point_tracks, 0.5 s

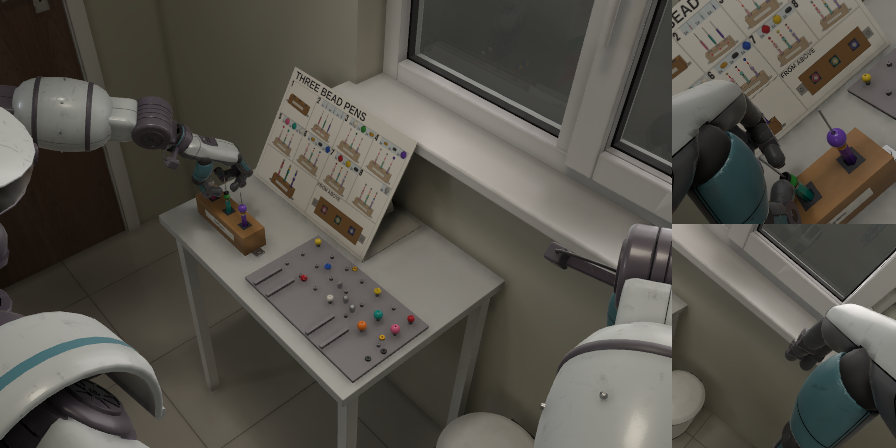R 345 142 811, -1 75 67, 64 -51 58, 119, tips 21 -14 152, 30 130 154, 6 130 155. L -251 -74 1567, 5 72 69, -88 35 -31, 6, tips 24 -40 133, 26 -77 136, 9 -54 91. Base. Camera 1823, 0 -74 -67
0: (658.4, 272.2, 0.731)
1: (601.7, 380.6, 0.770)
2: (647.8, 308.9, 0.851)
3: (0.021, -0.014, 0.152)
4: (0.030, 0.130, 0.154)
5: (0.006, 0.130, 0.155)
10: (216.4, 149.1, 1.485)
11: (220.0, 192.8, 1.563)
12: (230.4, 189.0, 1.571)
13: (0.024, -0.040, 0.133)
14: (0.026, -0.077, 0.136)
15: (0.009, -0.054, 0.091)
base: (0.000, 0.000, 0.000)

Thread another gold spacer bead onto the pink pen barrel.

0: (658.5, 272.3, 0.731)
1: (601.7, 380.7, 0.770)
2: (647.9, 309.0, 0.850)
10: (215.5, 133.6, 1.456)
11: (218.9, 178.9, 1.535)
12: (230.2, 175.0, 1.543)
13: (0.024, -0.039, 0.133)
14: (0.026, -0.078, 0.136)
15: (0.009, -0.054, 0.093)
